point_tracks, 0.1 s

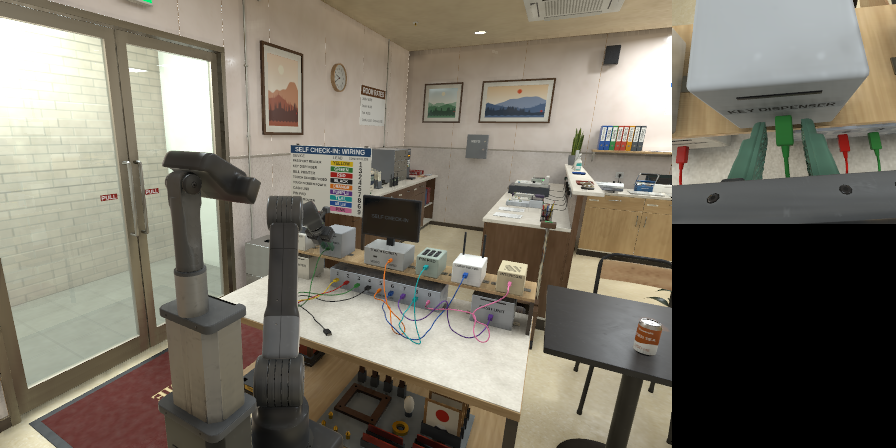R -35 96 1567, 31 62 73, 87 14 -48, 31. Base. Camera 656, 2 -97 -24
0: (317.1, 228.4, 1.480)
1: (321.7, 244.6, 1.579)
2: (331.9, 246.6, 1.554)
base: (0.000, 0.000, 0.000)

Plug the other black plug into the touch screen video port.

0: (315.4, 227.3, 1.466)
1: (320.1, 243.7, 1.565)
2: (330.4, 245.7, 1.541)
